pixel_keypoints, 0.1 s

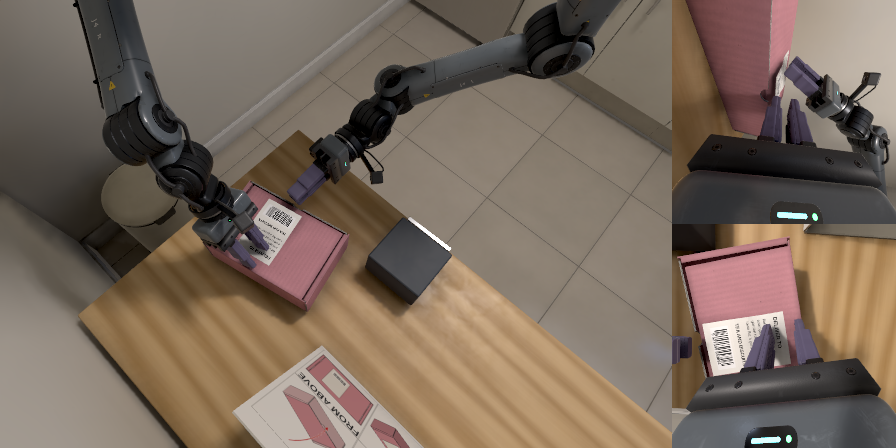R -150 52 759, 35 63 70, -50 75 -43, 30. L -74 -57 802, -69 71 -14, -10 -28 -95, 12. Base. Camera 1595, 3 -40 -92

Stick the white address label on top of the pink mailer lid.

R382477501424527499410555502 L520373497473425472479447520 B500500500
